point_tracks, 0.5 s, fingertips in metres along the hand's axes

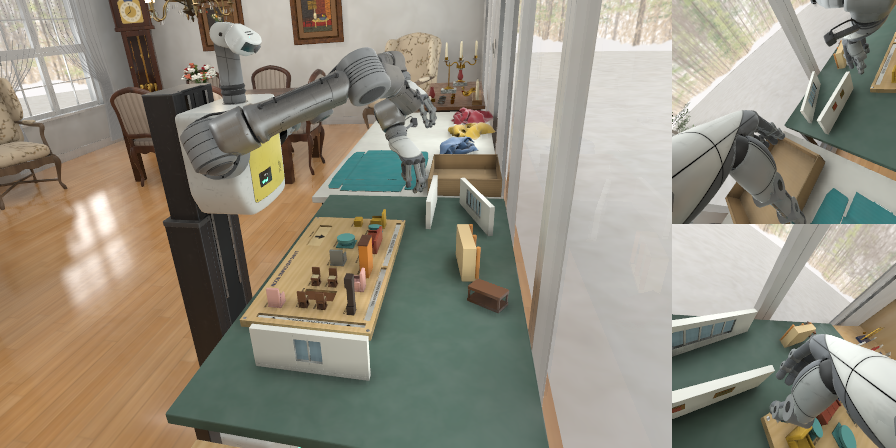R 231 -115 1357, 8 91 41, 39 35 -85, 32, tips 15 26 134, 25 75 136, 7 75 135, -11 43 71. L 285 -369 1649, 8 91 41, -71 -24 66, 104, tips 9 10 133, 25 -112 135, 7 -113 135, -11 -113 131. Base. Camera 596, -8 -91 -41
0: (411.9, 145.1, 1.308)
1: (407.8, 182.0, 1.379)
2: (417.2, 186.9, 1.335)
3 thumb: (0.015, 0.026, 0.134)
4 index: (0.025, 0.075, 0.136)
5 middle: (0.007, 0.075, 0.135)
6 ring: (-0.011, 0.043, 0.071)
10: (413.2, 87.3, 1.599)
11: (399.7, 119.8, 1.689)
12: (427.8, 123.0, 1.608)
13 thumb: (0.009, 0.010, 0.133)
14 index: (0.025, -0.112, 0.135)
15 middle: (0.007, -0.113, 0.135)
16 ring: (-0.011, -0.113, 0.131)
base: (0.000, 0.000, 0.000)

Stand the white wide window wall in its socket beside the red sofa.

0: (444.1, 141.5, 1.311)
1: (434.7, 180.3, 1.371)
2: (452.3, 181.3, 1.350)
3 thumb: (0.014, 0.027, 0.134)
6 ring: (-0.011, 0.044, 0.071)
10: (413.3, 87.4, 1.599)
11: (399.8, 119.9, 1.690)
12: (427.9, 123.1, 1.608)
